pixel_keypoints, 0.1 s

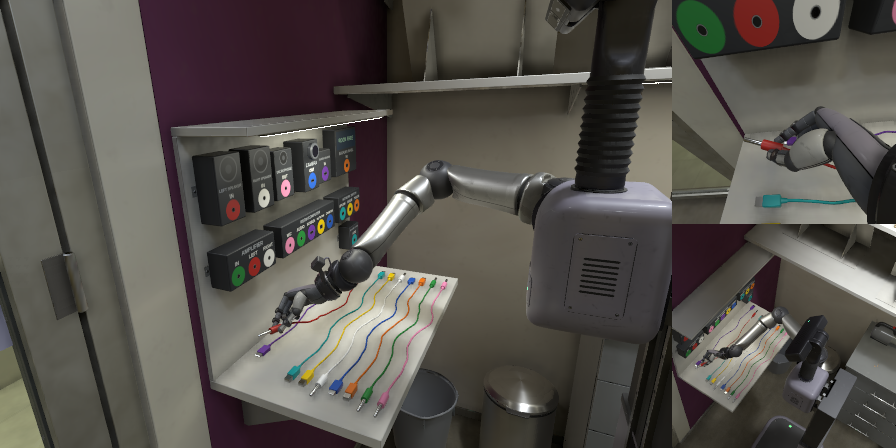R -118 210 831, -51 77 -38, -65 -5 76, 3, tips 12 28 105, 14 49 106, 5 38 55, -8 36 49. Base. Camera 534, -4 -95 -30

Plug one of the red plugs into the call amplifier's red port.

R482569472448639482445636480t501509498i501490497m500500500r500500500 B500500500
